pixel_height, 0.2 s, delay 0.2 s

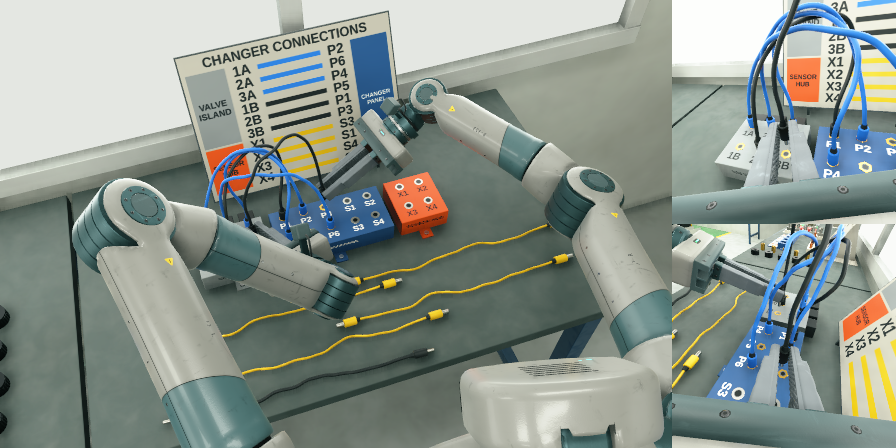R -52 956 812, -77 49 -40, -46 0 89, 13. L -184 955 710, -56 37 74, 79 0 61, 13. Base. Camera 1053, -3 80 60, 100 4 0

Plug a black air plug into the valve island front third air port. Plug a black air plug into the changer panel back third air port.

R326193079500500501487 L255239078503500501487 B500500500
